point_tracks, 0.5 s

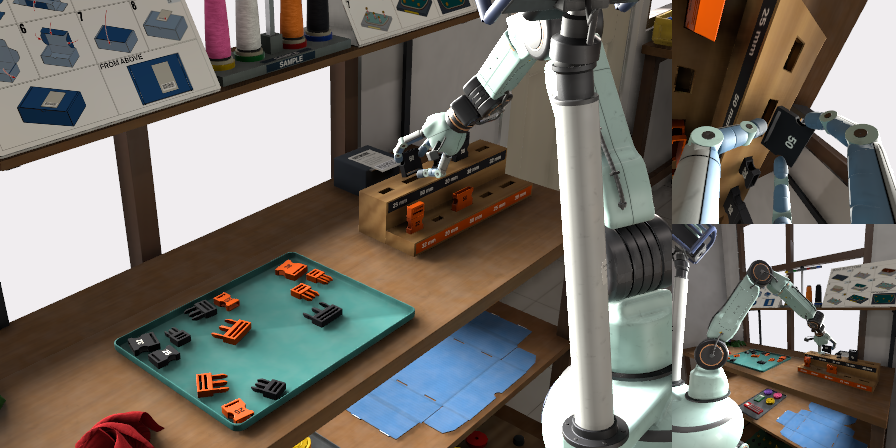R 170 -137 1865, -50 48 72, -47 -85 23, 55, tips 0 -30 145, 34 15 146, -35 16 146. Base. Camera 879, -1 -89 -46
0: (446.8, 129.0, 1.778)
1: (422.2, 174.3, 1.856)
2: (405.2, 145.5, 1.874)
3: (0.000, -0.030, 0.145)
4: (0.034, 0.015, 0.146)
5: (-0.035, 0.016, 0.146)
base: (0.000, 0.000, 0.000)

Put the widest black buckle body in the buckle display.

0: (443.5, 128.4, 1.782)
1: (420.4, 173.5, 1.858)
2: (405.4, 151.5, 1.875)
4: (0.024, 0.014, 0.144)
5: (-0.023, 0.014, 0.144)
